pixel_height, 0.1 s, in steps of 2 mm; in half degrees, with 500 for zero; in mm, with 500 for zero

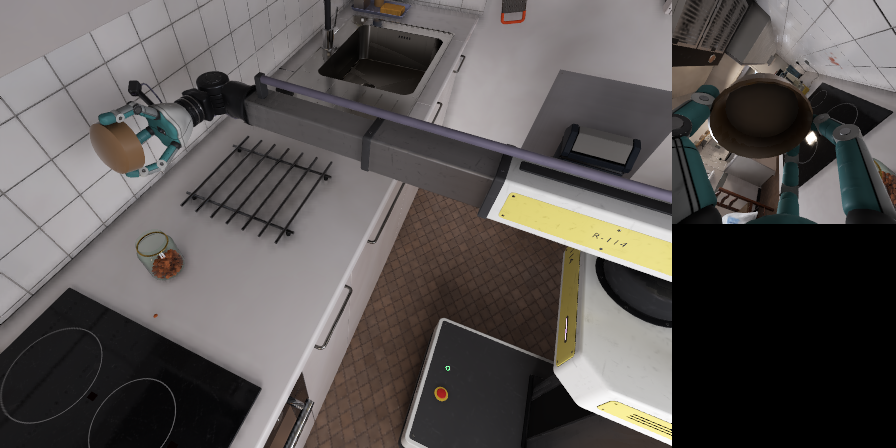R -389 433 503, -51 -2 -86, -15 99 6, 78, tips 0 -82 142, 18 23 149, -18 23 149. Camera 1641, 0 78 62, 100 1 0

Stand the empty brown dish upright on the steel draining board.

R144158587519505499484t500509503i498492499m502492499
